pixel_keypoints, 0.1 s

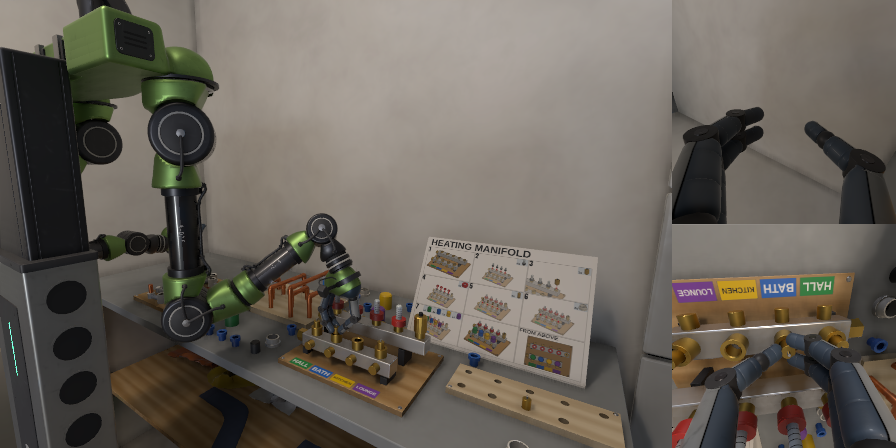R 5 247 841, -10 97 22, -84 -20 50, 3, tips 0 -10 144, 12 11 146, -12 10 145. L -495 -14 1254, 50 -58 64, 26 81 53, 44, tips 0 31 145, 12 -30 147, -12 -30 147. Base. Camera 481, 0 -99 -17

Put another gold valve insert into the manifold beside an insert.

R506583500504654503498650498t500506498i500492497m500494498 L335523500367505502357480498t500500500i500500500m500500500 B500500500
